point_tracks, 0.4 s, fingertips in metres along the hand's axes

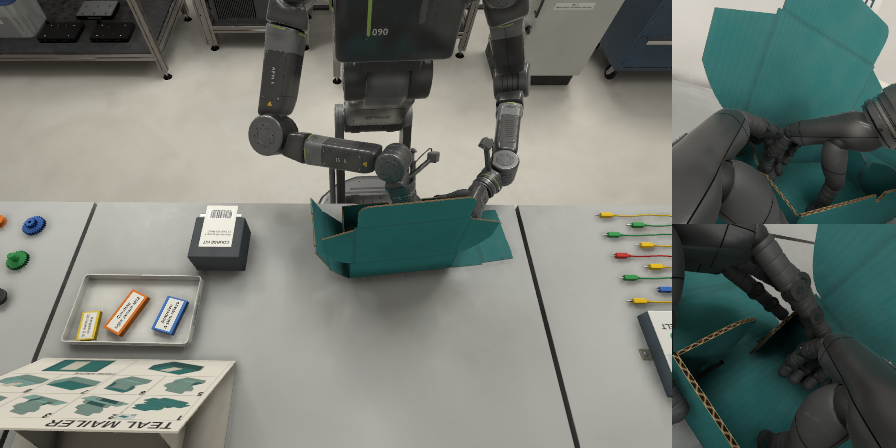R 198 35 992, 3 51 86, 52 73 -45, 56, tips 15 11 124, 21 83 126, 5 83 125, -13 83 122, -28 86 109. L 240 -17 965, -90 34 26, -2 -63 78, 96, tips 14 13 121, 21 -105 125, 5 -105 126, -7 -111 118, -28 -101 104. Base. Camera 1740, -2 -51 -86
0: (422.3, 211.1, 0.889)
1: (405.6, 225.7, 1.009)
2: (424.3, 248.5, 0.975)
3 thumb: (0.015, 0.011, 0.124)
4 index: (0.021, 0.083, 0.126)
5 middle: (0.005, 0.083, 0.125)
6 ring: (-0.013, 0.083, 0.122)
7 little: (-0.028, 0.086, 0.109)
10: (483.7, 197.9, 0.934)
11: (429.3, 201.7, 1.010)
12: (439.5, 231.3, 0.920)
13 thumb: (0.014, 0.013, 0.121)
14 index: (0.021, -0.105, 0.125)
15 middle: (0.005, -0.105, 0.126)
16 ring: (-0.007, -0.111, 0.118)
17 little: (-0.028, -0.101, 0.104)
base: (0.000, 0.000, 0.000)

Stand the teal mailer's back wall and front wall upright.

0: (425.8, 191.3, 0.824)
1: (406.2, 208.6, 0.945)
2: (427.6, 234.1, 0.909)
3 thumb: (0.016, 0.009, 0.124)
4 index: (0.021, 0.086, 0.125)
5 middle: (0.004, 0.086, 0.126)
6 ring: (-0.012, 0.085, 0.122)
7 little: (-0.028, 0.087, 0.109)
10: (480.9, 200.7, 0.941)
11: (427.5, 203.7, 1.013)
12: (435.7, 231.8, 0.934)
13 thumb: (0.015, 0.010, 0.122)
14 index: (0.021, -0.099, 0.126)
15 middle: (0.004, -0.103, 0.126)
16 ring: (-0.013, -0.100, 0.122)
17 little: (-0.028, -0.099, 0.105)
